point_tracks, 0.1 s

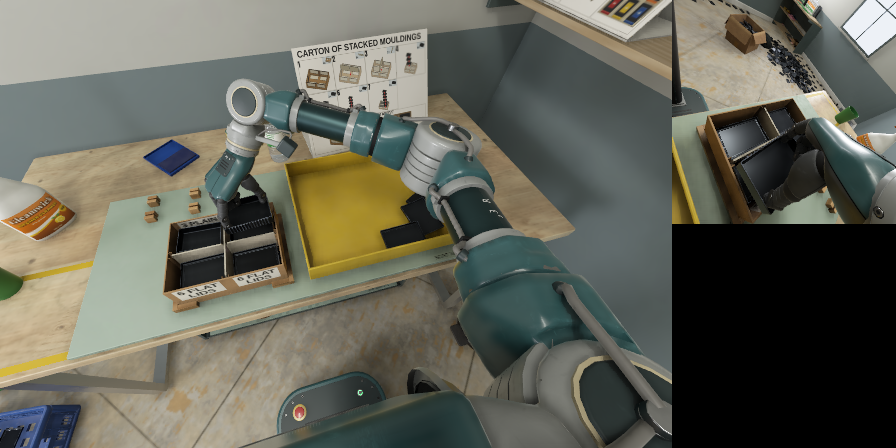R -201 -26 560, 0 56 83, -67 61 -41, 55, tips 15 -4 125, 22 90 127, 6 43 74, -10 40 66, -22 39 60. Base. Camera 579, 0 -56 -83
0: (221.9, 170.4, 0.461)
1: (256.1, 200.9, 0.576)
2: (227.3, 221.6, 0.544)
3: (0.015, -0.004, 0.125)
4: (0.022, 0.090, 0.127)
5: (0.006, 0.043, 0.074)
6: (-0.010, 0.040, 0.066)
7: (-0.022, 0.039, 0.060)
base: (0.000, 0.000, 0.000)

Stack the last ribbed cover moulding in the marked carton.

0: (221.9, 171.9, 0.465)
1: (260.1, 199.7, 0.583)
2: (222.7, 225.8, 0.543)
3: (0.014, -0.019, 0.120)
4: (0.023, 0.103, 0.124)
6: (-0.010, 0.040, 0.065)
7: (-0.021, 0.039, 0.060)
